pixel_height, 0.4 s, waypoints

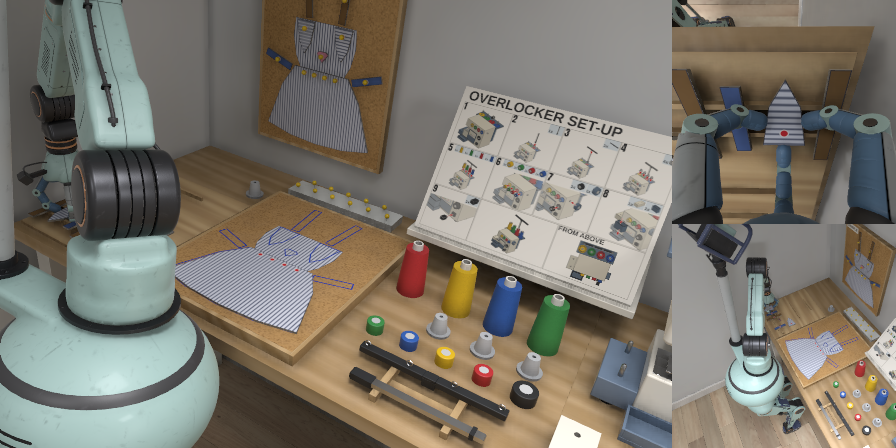R -518 672 1146, 0 100 -1, -47 1 89, 40, tips 0 -28 133, 25 15 133, -24 13 133. Base. Camera 668, 5 49 87, 100 -9 0

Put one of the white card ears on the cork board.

R072204016500500500484t500503499i496497498m502499498 B500500500
